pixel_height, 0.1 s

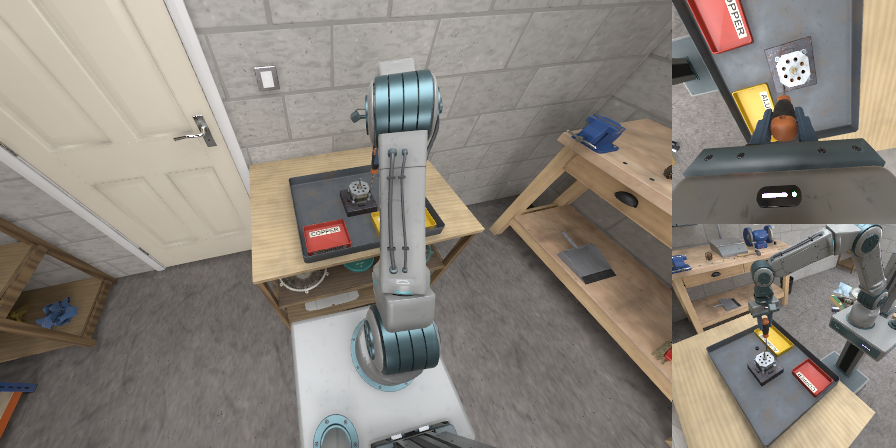R 142 486 672, -1 100 -1, -8 0 100, 31. Base. Camera 756, 0 79 61, 100 0 0

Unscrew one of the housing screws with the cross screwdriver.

R375156270499557499469 B500500500
